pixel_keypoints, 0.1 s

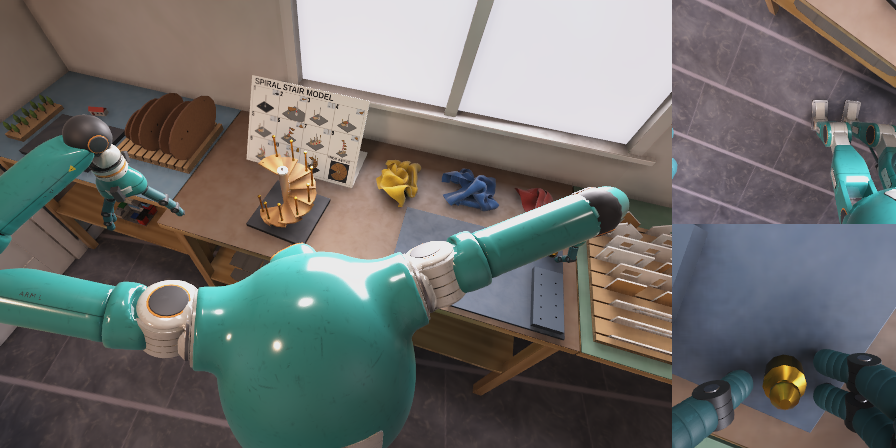R 671 83 1121, 0 57 82, -21 -81 55, 36, tips 0 -28 145, 12 26 146, -12 25 146. L -433 -18 826, -1 58 82, 98 -16 12, 126, tips 0 75 145, 12 -74 147, -12 -74 147. Base. Camera 992, 0 -58 -82

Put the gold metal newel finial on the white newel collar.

R737507499720548502711529496t500508500i500492500m500492500 L284434500 B500500500
